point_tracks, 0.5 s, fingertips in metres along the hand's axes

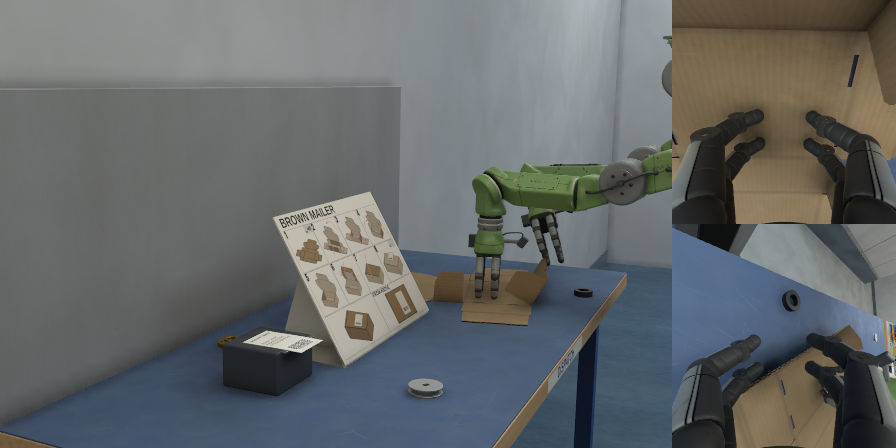R 555 75 2140, 5 80 -60, -37 -55 -75, 50, tips 18 -33 147, 18 33 147, -18 33 147, -18 -33 147. L 365 159 2009, -2 99 17, -23 16 -96, 46, tips 18 32 146, 18 -30 146, -18 -30 146, -18 32 146. Base. Camera 1350, 0 -99 -17
0: (540.8, 215.2, 2.213)
1: (552.7, 259.0, 2.167)
2: (547.9, 244.9, 2.114)
3 thumb: (0.018, -0.033, 0.147)
4 index: (0.018, 0.033, 0.147)
5 middle: (-0.018, 0.033, 0.147)
6 ring: (-0.018, -0.033, 0.147)
10: (488.4, 240.1, 1.989)
11: (485.3, 292.1, 1.978)
12: (486.8, 285.6, 2.041)
13 thumb: (0.018, 0.032, 0.146)
14 index: (0.018, -0.030, 0.146)
15 middle: (-0.018, -0.030, 0.146)
16 ring: (-0.018, 0.032, 0.146)
base: (0.000, 0.000, 0.000)

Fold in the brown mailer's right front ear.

0: (539.3, 215.5, 2.213)
1: (551.2, 259.3, 2.167)
2: (546.4, 245.1, 2.114)
10: (489.1, 246.9, 1.989)
11: (486.6, 299.0, 1.976)
12: (488.0, 292.3, 2.041)
13 thumb: (0.018, 0.031, 0.146)
14 index: (0.018, -0.032, 0.148)
15 middle: (-0.018, -0.032, 0.147)
16 ring: (-0.018, 0.030, 0.147)
